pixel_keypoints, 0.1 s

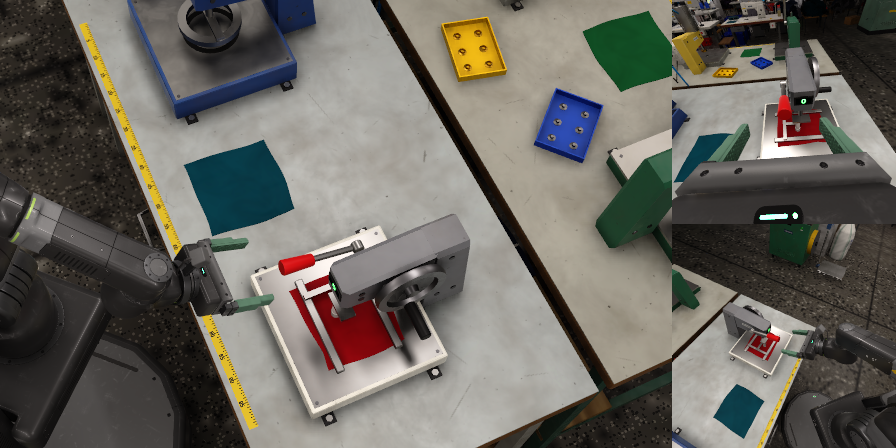R -139 79 1627, 77 -9 63, 42 82 -39, 100. Camera 2580, 5 -45 -89

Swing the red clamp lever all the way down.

R338585488388523489417622487
